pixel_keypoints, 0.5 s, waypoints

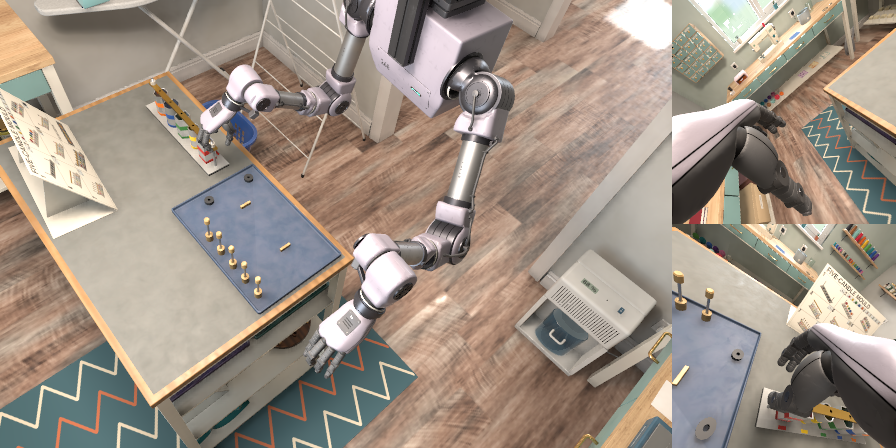R -353 -239 1507, -9 57 82, -89 33 -33, 39, tips 15 20 124, 23 74 125, 5 74 125, -11 40 66, -27 37 59. L -6 246 1050, -9 57 82, 80 -45 40, 96, tips 15 12 123, 26 -105 124, 5 -106 125, -16 -106 122, -40 -102 103. Base. Camera 1292, 9 -57 -82

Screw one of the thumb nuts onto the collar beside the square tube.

R378336500394375501372385499t500500500i500499500m500499500r500500499l500500500 L501638500518652500474696500 B434551500
